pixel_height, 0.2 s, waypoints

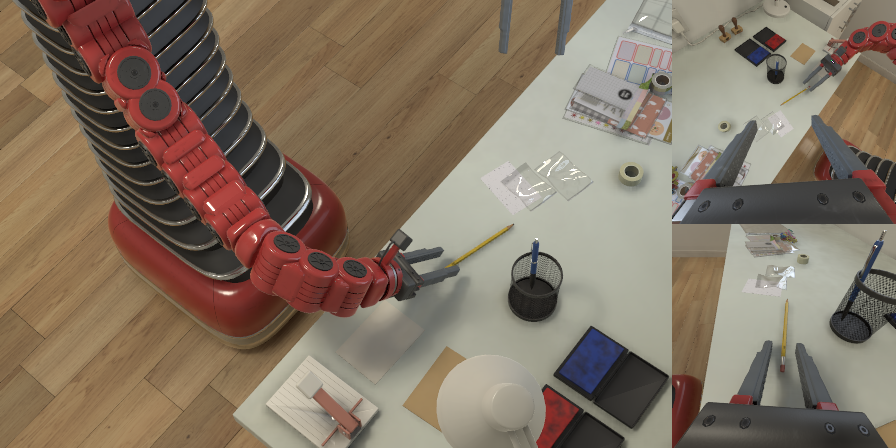R 54 1498 798, 68 57 46, 56 0 -83, 34. L 204 1234 1039, -11 77 -63, -99 -17 -3, 80. Camera 1530, -8 86 51, 100 9 0

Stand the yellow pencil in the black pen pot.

R446265012500500500500 L531045296500500500500
